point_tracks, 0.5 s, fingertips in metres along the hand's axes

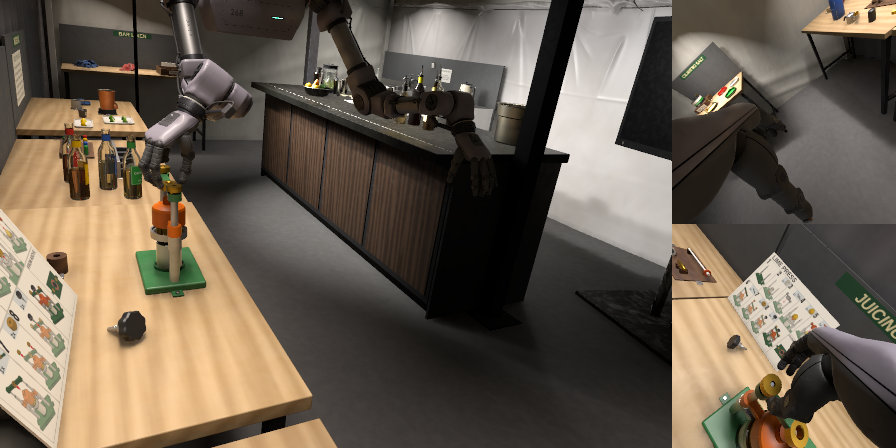R -342 -92 999, -11 93 34, -65 19 -74, 40, tips 15 19 124, 23 74 126, 5 74 125, -11 40 64, -27 38 58. L 343 -104 1298, -11 93 35, -45 -36 82, 96, tips 15 12 123, 26 -105 124, 5 -106 125, -16 -106 122, -40 -102 103. Base. Camera 548, 11 -93 -35
0: (168.8, 119.9, 0.958)
1: (182.2, 176.7, 1.022)
2: (155.9, 180.4, 0.977)
3 thumb: (0.015, 0.019, 0.124)
4 index: (0.023, 0.074, 0.126)
5 middle: (0.005, 0.074, 0.125)
6 ring: (-0.011, 0.040, 0.064)
7 little: (-0.027, 0.038, 0.058)
10: (472.3, 139.6, 1.257)
11: (449.1, 177.9, 1.346)
12: (477.8, 190.6, 1.251)
13 thumb: (0.015, 0.012, 0.123)
14 index: (0.026, -0.105, 0.124)
15 middle: (0.005, -0.106, 0.125)
16 ring: (-0.016, -0.106, 0.122)
17 little: (-0.040, -0.102, 0.103)
base: (0.000, 0.000, 0.000)

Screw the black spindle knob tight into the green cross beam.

0: (128.1, 112.6, 0.956)
1: (141.3, 164.4, 1.045)
2: (102.8, 170.4, 0.975)
3 thumb: (0.015, 0.005, 0.124)
4 index: (0.024, 0.089, 0.126)
5 middle: (0.005, 0.089, 0.125)
6 ring: (-0.011, 0.040, 0.066)
7 little: (-0.027, 0.038, 0.059)
10: (472.2, 139.6, 1.257)
11: (449.0, 177.9, 1.346)
12: (477.7, 190.6, 1.251)
